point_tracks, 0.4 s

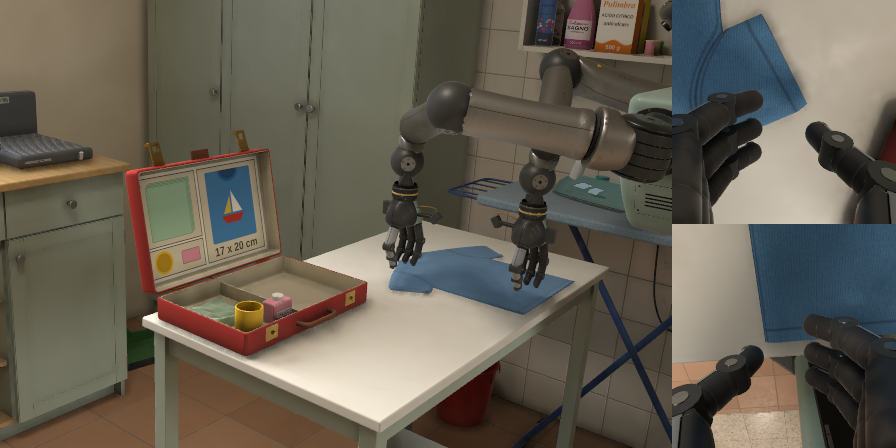R 416 125 1743, -6 96 29, 61 -19 77, 30, tips 0 -25 145, 23 23 146, 0 23 147, -23 23 146. L 149 81 1834, -5 96 28, -61 19 -77, 32, tips 0 26 145, 23 -24 147, 0 -24 147, -23 -24 147. Base. Camera 662, 6 -96 -28
0: (529.2, 227.7, 1.708)
1: (517.0, 281.9, 1.724)
2: (526.6, 276.4, 1.762)
3: (0.000, -0.025, 0.145)
4: (0.023, 0.023, 0.146)
5: (0.000, 0.023, 0.147)
6: (-0.023, 0.023, 0.146)
10: (402.6, 208.3, 1.801)
11: (392.5, 260.2, 1.814)
12: (404.6, 255.2, 1.854)
13: (0.000, 0.026, 0.145)
14: (0.023, -0.024, 0.147)
15: (0.000, -0.024, 0.147)
16: (-0.023, -0.024, 0.147)
base: (0.000, 0.000, 0.000)

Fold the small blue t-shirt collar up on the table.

0: (529.0, 230.5, 1.709)
1: (517.0, 284.6, 1.725)
2: (526.7, 279.0, 1.763)
6: (-0.023, 0.023, 0.147)
10: (402.8, 210.6, 1.802)
11: (392.6, 262.5, 1.816)
12: (404.8, 257.5, 1.856)
14: (0.023, -0.025, 0.147)
